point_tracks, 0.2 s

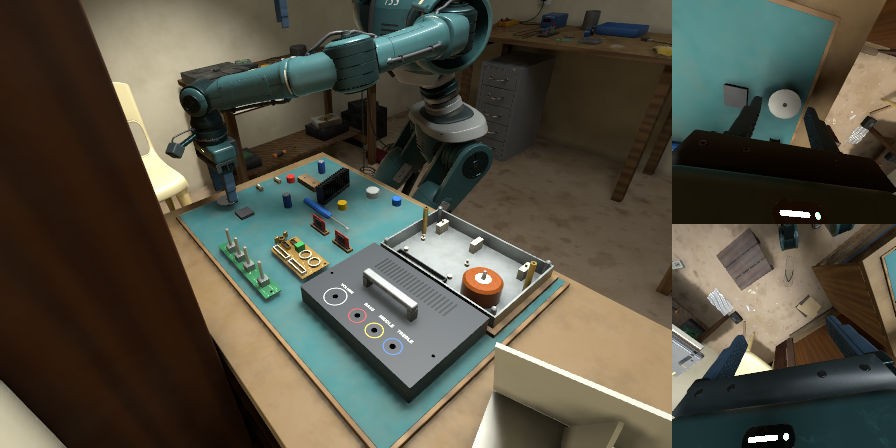R -156 -595 1137, 6 81 58, 24 55 -80, 110. L -248 -74 872, 6 81 59, -62 -43 65, 60. Base. Camera 477, -6 -81 -58
0: (275.3, -29.5, 1.067)
1: (278.7, 16.5, 1.189)
2: (284.6, 22.5, 1.085)
10: (211.0, 139.8, 0.802)
11: (216.6, 183.4, 0.898)
12: (232.1, 196.7, 0.846)
base: (0.000, 0.000, 0.000)

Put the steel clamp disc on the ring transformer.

10: (212.0, 142.8, 0.807)
11: (217.4, 185.8, 0.903)
12: (232.8, 199.2, 0.851)
